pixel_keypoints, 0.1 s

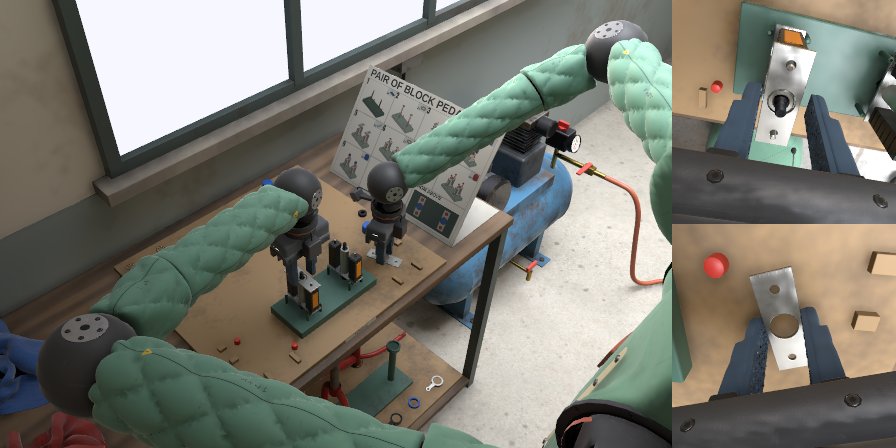R 111 70 1463, 1 75 66, 48 -59 65, 27. L -67 99 1271, 1 74 67, 73 -46 50, 35. Camera 1050, -1 -75 -66

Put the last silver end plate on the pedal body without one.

R549482496545545502548538490 L462502497476558499453581496
